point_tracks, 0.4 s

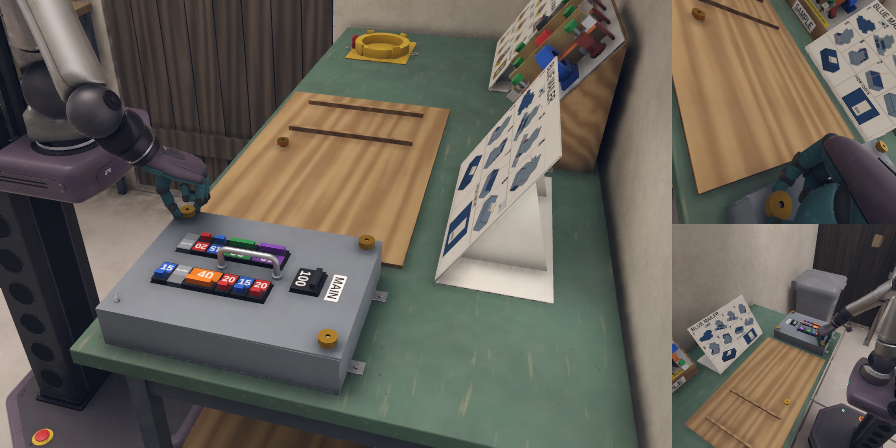R -254 -26 1072, -1 83 56, 91 -22 35, 10, tips 12 29 124, 20 62 125, 7 45 70, -10 42 62, -21 41 56. Base. Camera 672, 1 -83 -56
0: (177.6, 145.2, 1.004)
1: (178.2, 209.8, 1.067)
2: (195.4, 206.0, 1.077)
3: (0.012, 0.029, 0.124)
4: (0.020, 0.062, 0.125)
5: (0.007, 0.045, 0.070)
6: (-0.010, 0.042, 0.062)
7: (-0.021, 0.041, 0.056)
base: (0.000, 0.000, 0.000)

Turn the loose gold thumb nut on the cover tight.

0: (177.3, 145.1, 1.005)
1: (176.1, 210.0, 1.066)
2: (196.7, 205.6, 1.079)
3: (0.017, 0.025, 0.124)
4: (0.014, 0.068, 0.125)
7: (-0.021, 0.041, 0.055)
